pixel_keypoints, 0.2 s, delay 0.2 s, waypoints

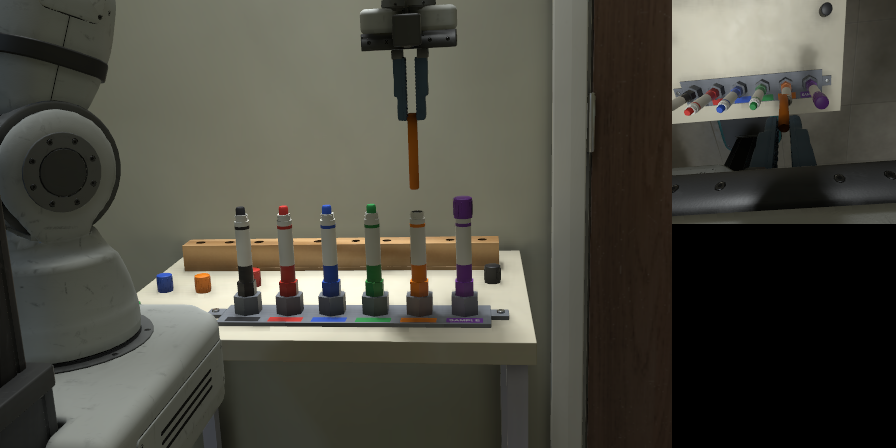R 92 -138 992, 5 97 23, 98 -1 -17, 11. Base. Camera 353, -5 -97 -23

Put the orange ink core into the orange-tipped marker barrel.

R573183493566337492587335493 B500500500
